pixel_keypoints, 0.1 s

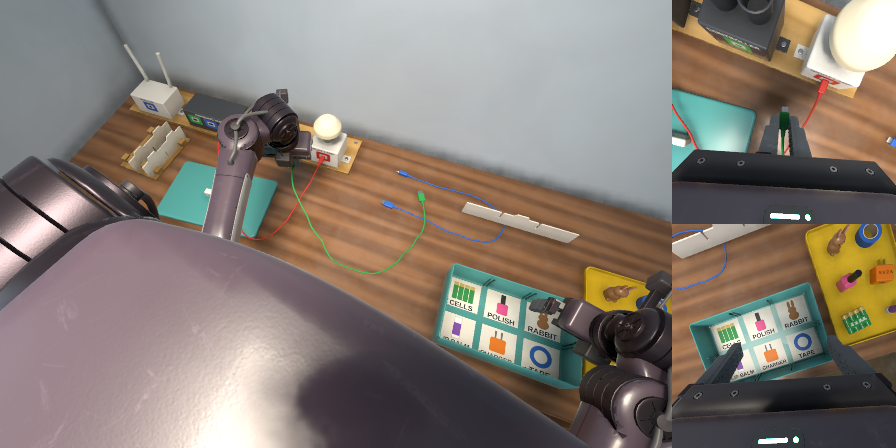R 401 174 564, 19 19 96, 83 50 -26, 110. L -106 -153 810, 3 20 98, 100 7 -4, 12. Base. Head 34 62. Camera 748, 0 -47 -88

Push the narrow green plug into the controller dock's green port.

R775664501 L420366526440397522432395523 B500500500 E499500
